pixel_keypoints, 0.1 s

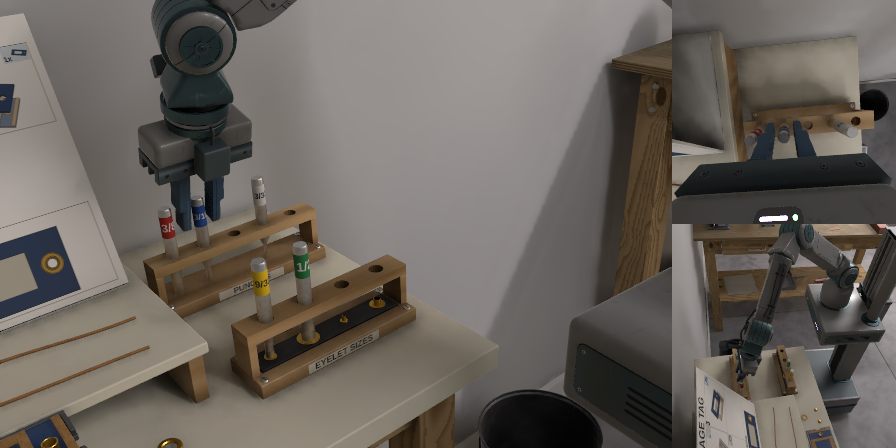R -158 -13 816, -10 77 63, 80 -32 51, 26. Camera 448, -6 -89 -45

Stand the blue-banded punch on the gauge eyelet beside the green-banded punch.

R360347499354485508370477491
